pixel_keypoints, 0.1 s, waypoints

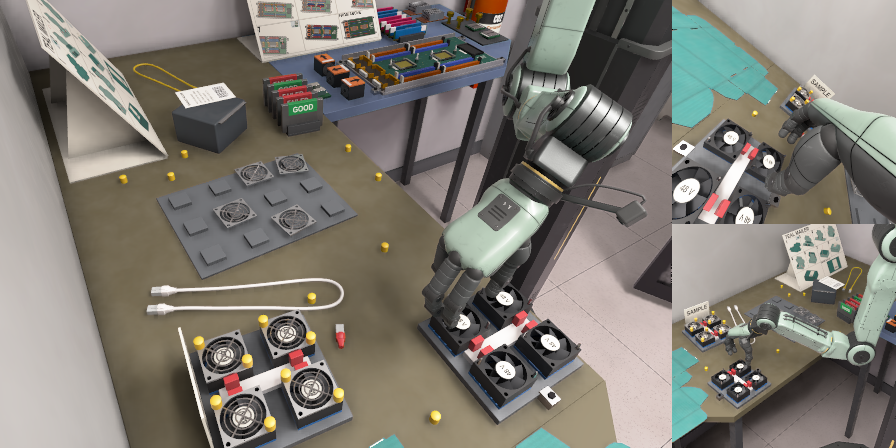R 184 102 632, -5 72 69, -86 32 -39, 66, tips 20 13 149, 31 98 150, 8 98 150, -13 48 80. Base. Camera 594, 5 -72 -69

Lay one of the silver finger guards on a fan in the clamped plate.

R658518501656592502607630499t499490501i495513502m498478487r500500500
